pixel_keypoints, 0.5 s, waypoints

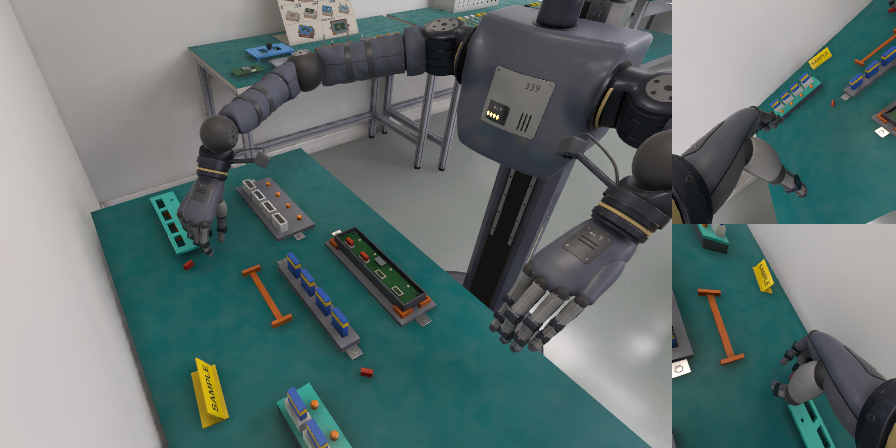R -250 40 856, 0 77 64, -34 61 -72, 16, tips 15 25 124, 16 69 126, 6 43 74, -10 40 66, -22 39 59. L 253 109 529, -1 77 64, 88 -30 37, 96, tips 15 12 123, 21 -106 124, 4 -106 125, -13 -107 122, -28 -104 102. Base. Camera 646, 1 -77 -64

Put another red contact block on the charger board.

R336479512355540507344553515t500500500i500500500m500500500r500500499l500500500 L730523499726602500663653500 B500500500
